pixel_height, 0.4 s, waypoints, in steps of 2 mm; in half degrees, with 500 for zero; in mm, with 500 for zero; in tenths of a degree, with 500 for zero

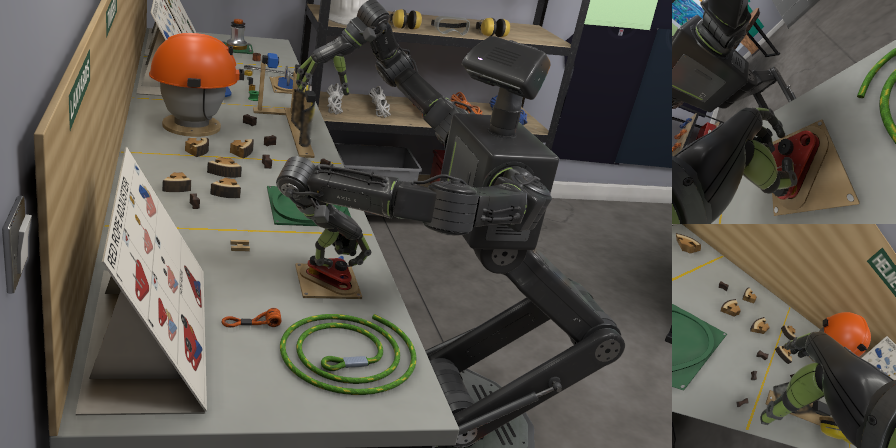R 39 579 1965, 0 100 -1, -100 0 -9, 96, tips 15 -12 123, 21 106 124, 4 106 125, -13 107 122, -28 104 102. L 101 774 1385, 0 100 2, -94 1 -33, 18, tips 16 -24 108, 22 -71 108, 6 -43 68, -10 -42 59, -22 -40 54. Base. Camera 1659, 5 44 90, 99 -12 0

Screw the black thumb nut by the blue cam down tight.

R323088540t500500500 L338264444500484500501t500500499i495501500m500499505r500501505l500500503 B500500500
